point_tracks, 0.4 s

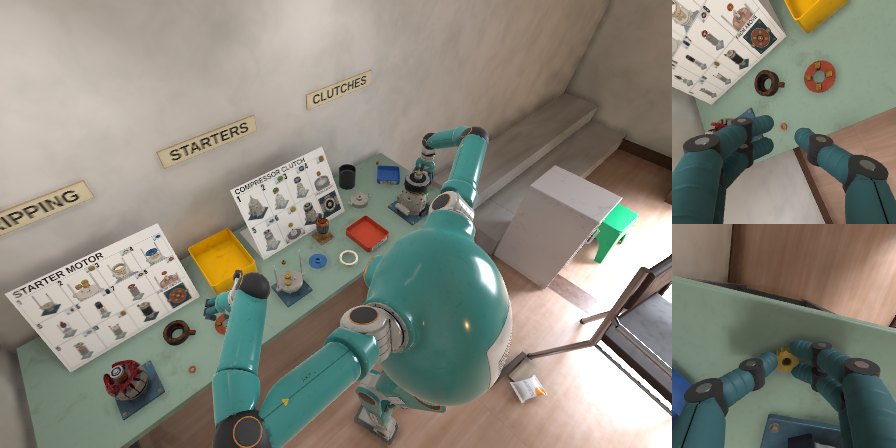R 405 -193 1641, 0 68 73, 83 41 -38, 10, tips 0 -14 144, 12 13 145, -12 14 146. L -309 242 930, -54 43 72, 84 26 47, 19, tips 0 19 145, 12 -17 146, -12 -17 146. Base. Camera 1087, 0 -68 -73
0: (424.9, 162.0, 1.554)
1: (417.2, 181.4, 1.647)
2: (423.1, 183.7, 1.635)
3: (0.000, -0.014, 0.144)
4: (0.012, 0.013, 0.145)
5: (-0.012, 0.014, 0.146)
10: (235.1, 301.3, 0.843)
11: (227.4, 314.0, 0.939)
12: (213.1, 312.0, 0.920)
13: (0.000, 0.019, 0.145)
14: (0.012, -0.017, 0.146)
15: (-0.012, -0.017, 0.146)
base: (0.000, 0.000, 0.000)

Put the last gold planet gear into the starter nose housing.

0: (425.3, 160.4, 1.547)
1: (418.5, 180.3, 1.638)
2: (422.4, 181.8, 1.631)
3: (0.000, -0.004, 0.141)
4: (0.012, 0.006, 0.143)
5: (-0.012, 0.006, 0.143)
10: (235.4, 298.9, 0.847)
11: (227.8, 311.4, 0.944)
12: (213.6, 309.4, 0.925)
13: (0.000, 0.018, 0.145)
14: (0.012, -0.017, 0.147)
